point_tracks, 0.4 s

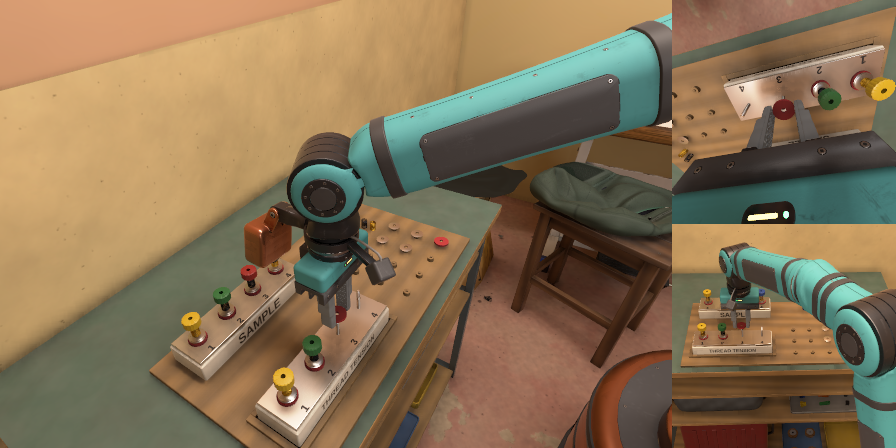R 0 127 592, 4 81 59, -55 51 -66, 29. Camera 1279, -4 -81 -59
0: (331.3, 246.4, 0.521)
1: (344.0, 298.6, 0.608)
2: (325.7, 320.2, 0.576)

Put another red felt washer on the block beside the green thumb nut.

0: (331.7, 247.2, 0.524)
1: (339.2, 304.8, 0.602)
2: (331.3, 314.1, 0.588)
